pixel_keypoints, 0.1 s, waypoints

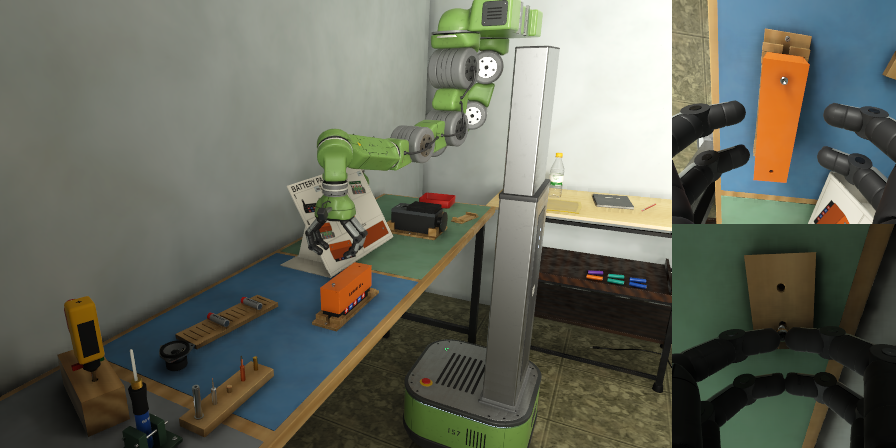R 90 -69 2045, 1 95 31, -94 -9 33, 3, tips 18 -10 131, 18 9 132, -18 7 130, -18 -7 130. L 0 71 1188, 1 95 31, -92 -11 37, 53, tips 18 34 134, 18 -34 134, -18 -34 134, -18 34 134. Base. Camera 599, -2 -95 -30

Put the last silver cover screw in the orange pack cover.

R524425495526467496524466494t500502499i500496498m500499500r500500500 L498471499484539501514545498t500500499i500501499m500500500r500500500 B500500500
